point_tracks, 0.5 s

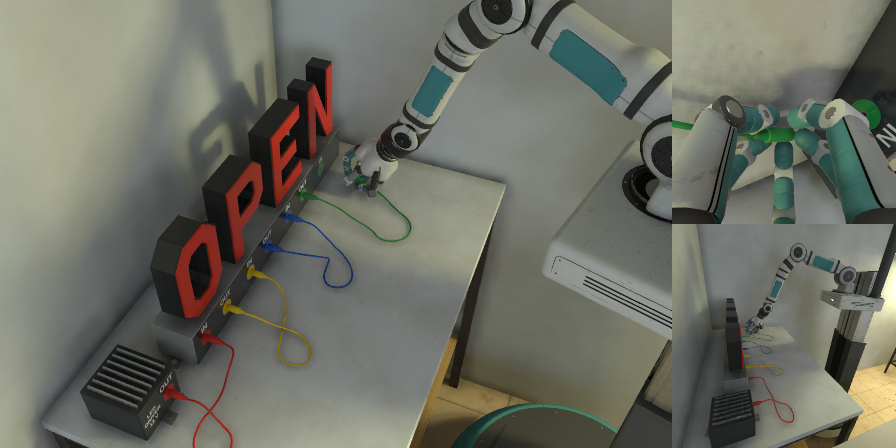R 48 -113 1681, -44 34 83, -32 -92 21, 22, tips 0 -20 146, 18 -5 145, 11 15 146, -11 15 145, -18 -6 146. Base. Camera 1117, 0 -72 -70
0: (379.5, 155.2, 1.581)
1: (357.9, 184.1, 1.676)
2: (352.1, 168.4, 1.685)
3: (0.000, -0.020, 0.146)
4: (0.018, -0.005, 0.145)
5: (0.011, 0.015, 0.146)
6: (-0.011, 0.015, 0.145)
7: (-0.018, -0.006, 0.146)
base: (0.000, 0.000, 0.000)

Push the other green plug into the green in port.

0: (391.5, 160.4, 1.592)
1: (358.2, 184.3, 1.675)
2: (354.7, 167.5, 1.682)
4: (0.018, -0.006, 0.146)
5: (0.011, 0.016, 0.146)
6: (-0.011, 0.016, 0.145)
